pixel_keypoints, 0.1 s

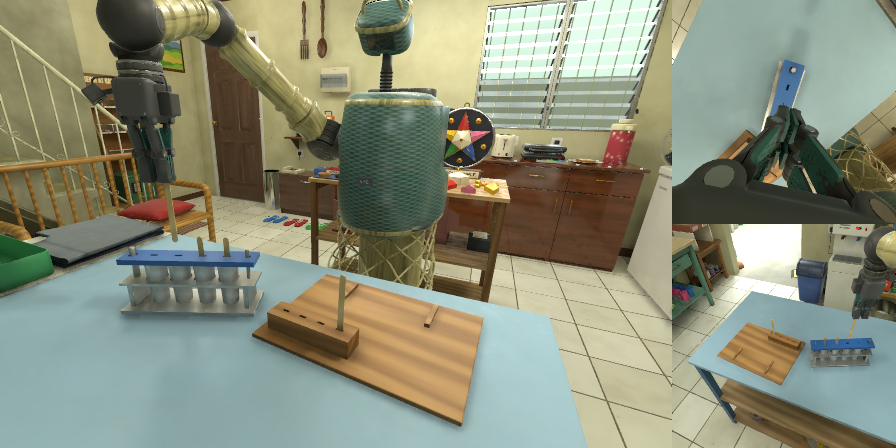R -310 -89 560, -1 95 31, 2 -31 95, 1. Camera 363, 1 -95 -32

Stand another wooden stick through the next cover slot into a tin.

R311326509321436513325434504
